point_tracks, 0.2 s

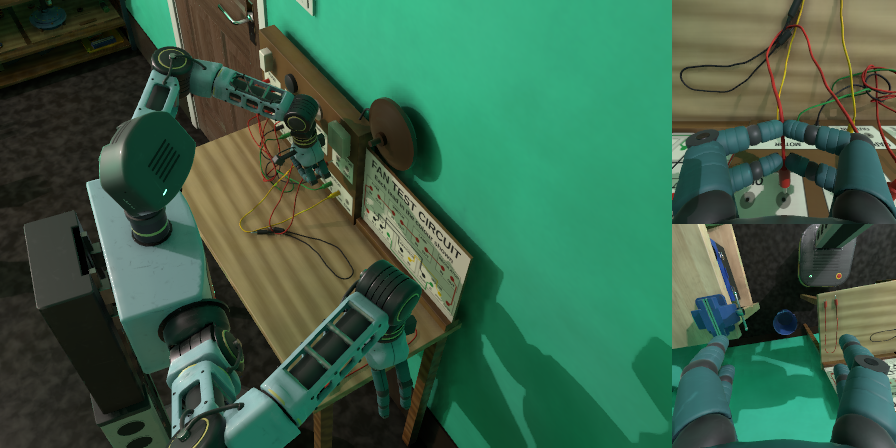R 65 231 1036, -2 63 77, -39 -72 58, 112, tips 19 -66 131, 19 66 131, -19 66 131, -19 -66 131. L -64 -123 1678, 7 59 81, -53 -66 53, 0, tips 19 5 110, 19 -8 109, -19 -9 109, -19 9 109. Base. Camera 1382, 2 -63 -77
0: (381.4, 330.0, 0.943)
1: (394.2, 404.9, 0.998)
2: (358.6, 334.6, 1.074)
3: (0.019, -0.066, 0.131)
4: (0.019, 0.066, 0.131)
5: (-0.019, 0.066, 0.131)
6: (-0.019, -0.066, 0.131)
10: (305.0, 142.8, 1.581)
11: (308.0, 172.5, 1.683)
12: (312.0, 177.4, 1.672)
13: (0.019, 0.005, 0.110)
14: (0.019, -0.008, 0.109)
15: (-0.019, -0.009, 0.109)
16: (-0.019, 0.009, 0.109)
base: (0.000, 0.000, 0.000)

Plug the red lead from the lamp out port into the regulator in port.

0: (381.6, 330.1, 0.943)
1: (394.3, 404.9, 0.998)
2: (358.6, 334.6, 1.074)
10: (307.3, 142.1, 1.583)
11: (310.8, 171.2, 1.686)
12: (314.6, 176.2, 1.675)
13: (0.019, 0.002, 0.107)
14: (0.019, -0.003, 0.107)
15: (-0.019, -0.005, 0.106)
16: (-0.019, 0.005, 0.106)
